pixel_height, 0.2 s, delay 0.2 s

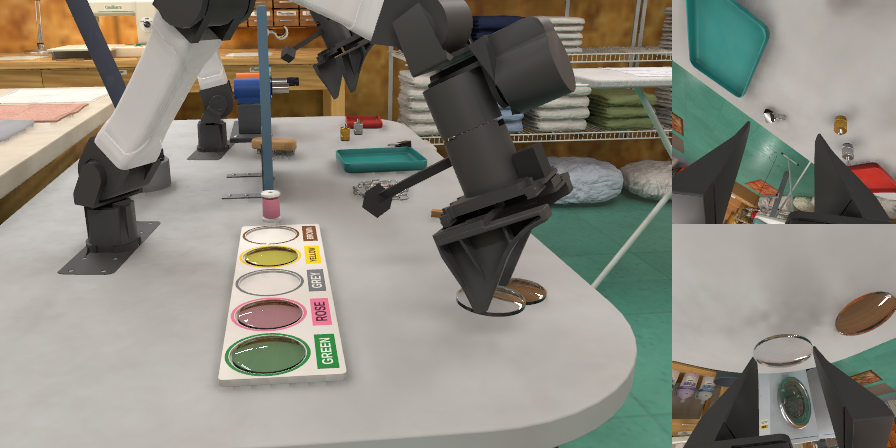R 143 259 578, 38 90 -22, 49 1 87, 64. L 11 176 1417, 44 90 -7, -45 29 85, 75. Camera 303, 0 32 95, 100 1 0

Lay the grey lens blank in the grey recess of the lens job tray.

R398265053500503499497
